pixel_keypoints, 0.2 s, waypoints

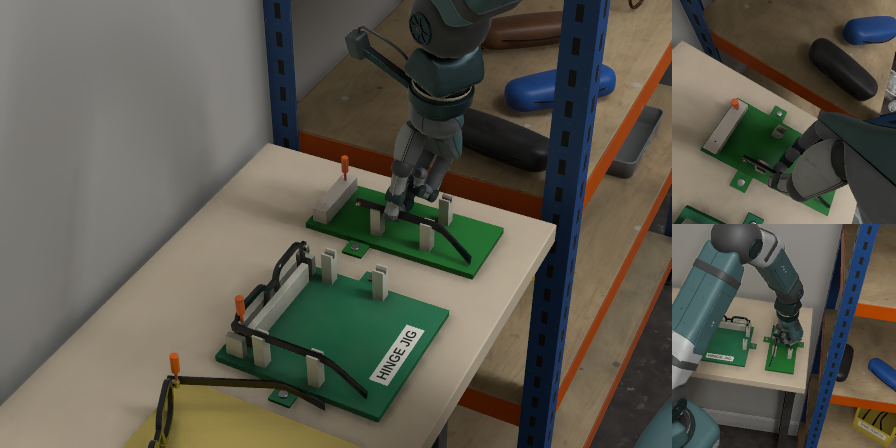R 65 -16 1199, -42 88 21, 50 3 87, 0, tips 15 40 124, 16 55 125, 6 44 72. Camera 775, -3 -79 -62

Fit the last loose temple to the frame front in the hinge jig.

R608322498t501509497i501491497m500500497
